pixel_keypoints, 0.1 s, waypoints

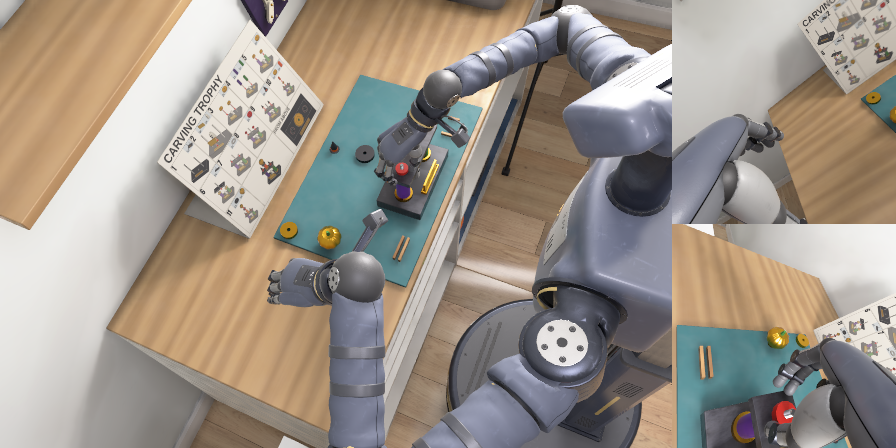R 141 -110 1343, 12 47 88, -89 44 -11, 34, tips 12 20 125, 24 69 125, 7 69 125, -10 41 66, -22 39 60. L -33 114 1025, 14 45 88, 90 32 -30, 96, tips 15 12 123, 21 -106 124, 4 -106 125, -13 -107 122, -28 -104 102. Base. Camera 2114, -13 -45 -88

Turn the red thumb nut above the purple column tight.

R563366505574408504555421505t504504500i500499500m500500500r500500499l500500499 L466560499510621499448583499 B500500501
